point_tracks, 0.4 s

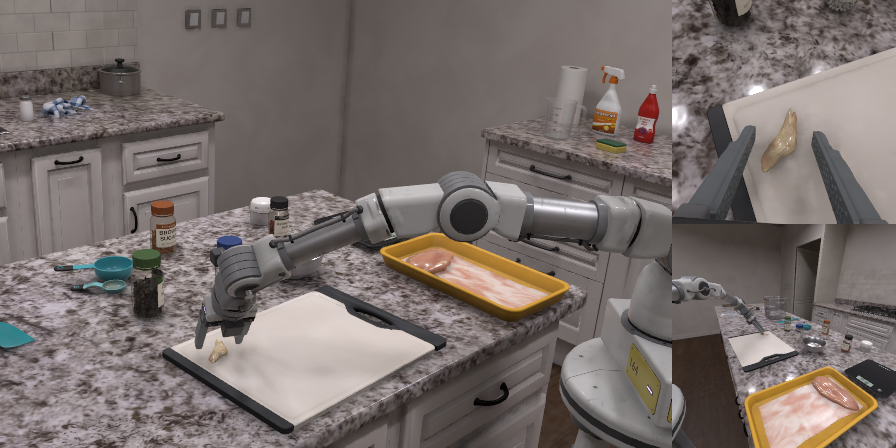R -203 201 1390, -26 54 80, 93 -7 35, 58. Camera 1639, 6 -94 -35
0: (228.5, 307.3, 1.293)
1: (195.7, 341.2, 1.376)
2: (240.0, 335.6, 1.403)

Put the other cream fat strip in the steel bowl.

0: (228.6, 315.1, 1.299)
1: (195.7, 348.4, 1.381)
2: (239.9, 342.7, 1.409)
